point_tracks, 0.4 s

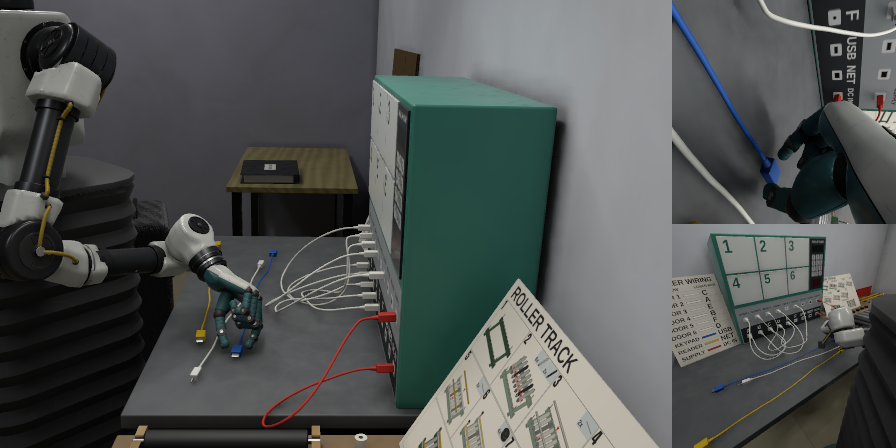R -178 211 1194, -2 91 -41, 100 3 0, 15, tips 15 26 124, 15 68 125, 7 44 74, -10 40 66, -21 39 59. Base. Camera 1386, 2 -96 -28
0: (241.8, 277.3, 1.244)
1: (226.8, 339.9, 1.194)
2: (246.1, 340.4, 1.195)
3: (0.015, 0.026, 0.124)
4: (0.015, 0.068, 0.125)
5: (0.007, 0.044, 0.074)
6: (-0.010, 0.040, 0.066)
7: (-0.021, 0.039, 0.059)
base: (0.000, 0.000, 0.000)

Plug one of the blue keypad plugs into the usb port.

0: (242.0, 282.2, 1.245)
1: (226.9, 344.8, 1.196)
2: (245.8, 345.4, 1.195)
3: (0.015, 0.027, 0.124)
7: (-0.021, 0.040, 0.058)
